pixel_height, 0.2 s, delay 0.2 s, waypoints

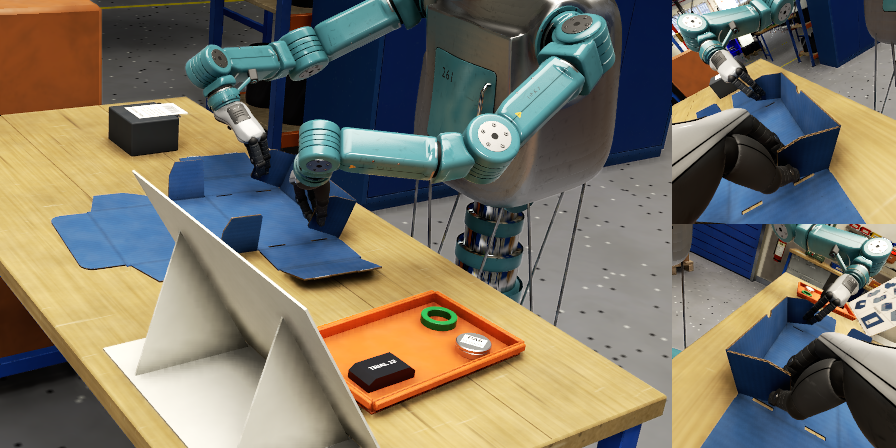R -83 715 1880, 29 95 12, 46 -3 -89, 0, tips 16 40 123, 22 52 125, 6 53 125. L 35 715 1665, 26 95 18, 50 2 -87, 0, tips 15 -40 124, 21 -52 125, 5 -52 126. Base. Camera 765, 4 40 92, 100 -9 0

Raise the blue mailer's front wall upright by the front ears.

R252181024502500502500t504528486i497480489m499490495 L310231024498500499501t504469484i499521489m500512493 B500500500
